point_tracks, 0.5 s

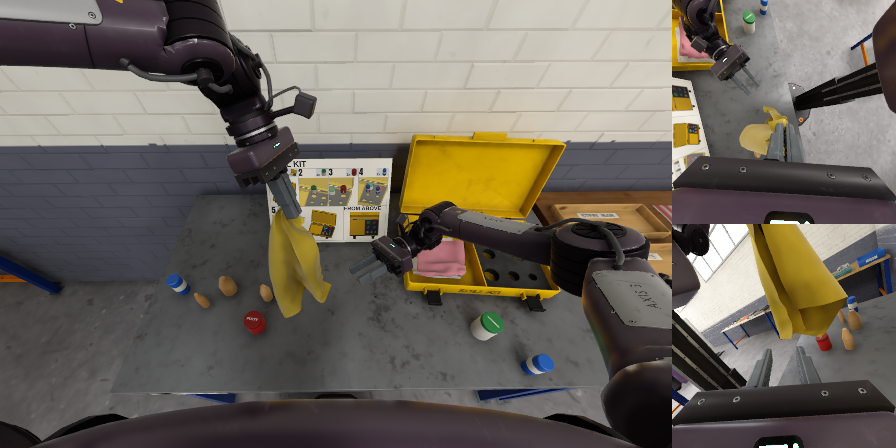R 56 121 634, -87 45 -22, -42 -40 82, 32. L -73 -24 434, 31 81 49, -31 57 -76, 2. Base. Head 0 52. Camera 798, 0 -62 -79
0: (397.7, 249.5, 0.660)
1: (363.2, 278.8, 0.612)
2: (352.7, 266.9, 0.655)
10: (258.3, 138.9, 0.375)
11: (288.3, 212.3, 0.425)
12: (294.0, 205.3, 0.442)
base: (0.000, 0.000, 0.000)
head: (0.000, 0.899)

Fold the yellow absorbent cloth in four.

0: (384.5, 252.5, 0.675)
1: (351.5, 279.6, 0.614)
2: (341.6, 272.1, 0.660)
10: (258.3, 138.8, 0.375)
11: (288.5, 211.9, 0.426)
12: (293.7, 205.6, 0.441)
